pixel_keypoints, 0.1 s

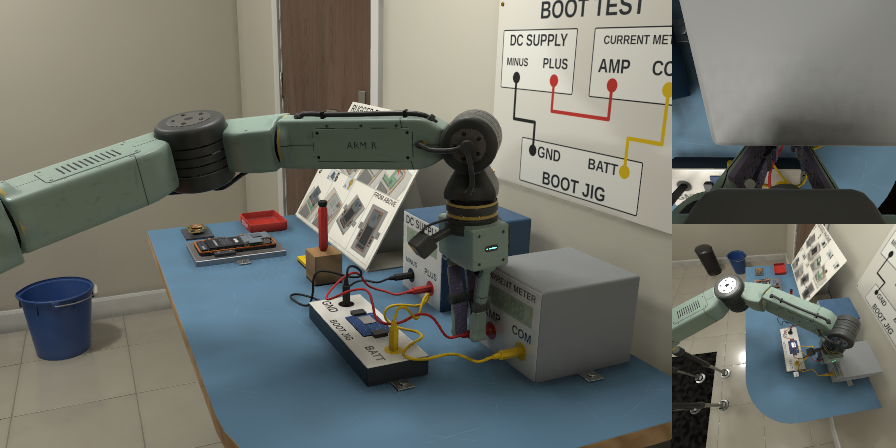R 180 133 855, 7 95 30, 36 25 -90, 11. Base. Camera 408, -1 -96 -27

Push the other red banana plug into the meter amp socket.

R640521504637644499645653510 B500500500
